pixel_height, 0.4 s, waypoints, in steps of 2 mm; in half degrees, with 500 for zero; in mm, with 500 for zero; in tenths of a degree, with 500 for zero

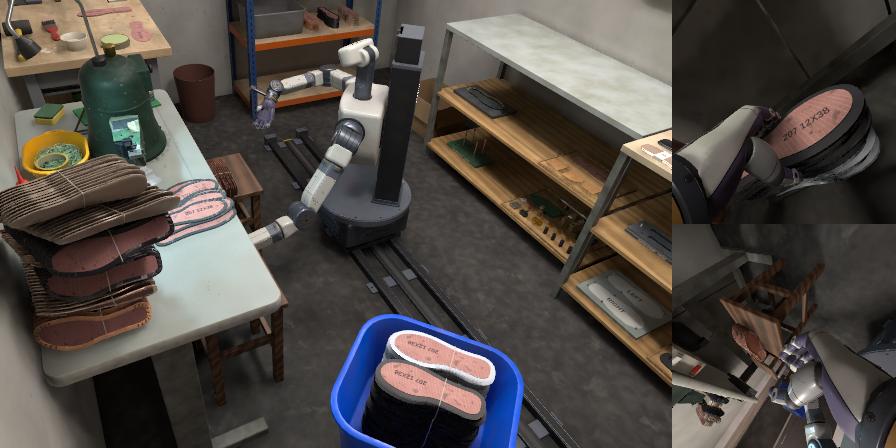R -287 1167 2068, -16 -31 -94, -17 94 -28, 47, tips 15 16 124, 21 78 125, 4 78 125, -13 78 122, -28 80 110. L -471 1544 1356, -25 96 -13, 85 28 44, 82, tips 15 -4 125, 21 -106 123, 4 -95 126, -13 -94 122, -28 -100 105. Base. Camera 1706, 4 65 76, 100 -6 0

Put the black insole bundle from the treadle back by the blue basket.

R256117269500500500499t500500500i500500500r500500500l500500500 L191285094500500500485t502468497i500513503m500512500r500501500l500500500 B500500500
